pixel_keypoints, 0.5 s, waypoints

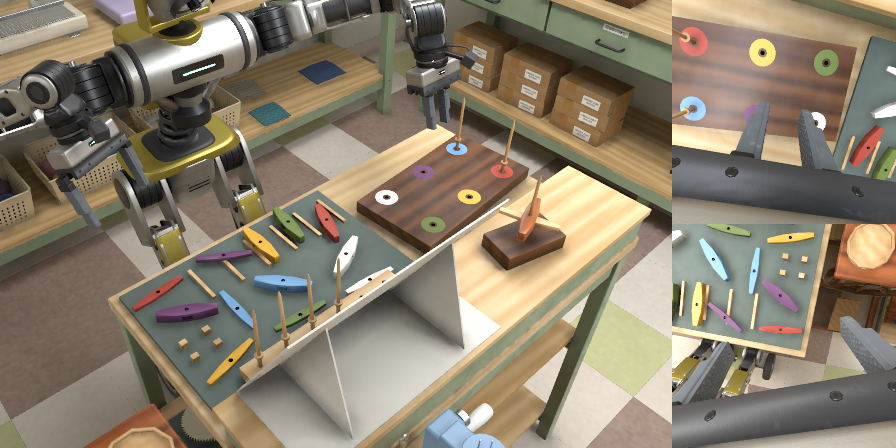R -363 -42 1075, 33 80 49, -45 60 -67, 110. L 214 -218 1358, 17 85 50, -75 44 -49, 30. Base. Camera 964, 0 -74 -67

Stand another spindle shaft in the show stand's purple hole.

R244368500 L550325401551422400570406402 B500500500
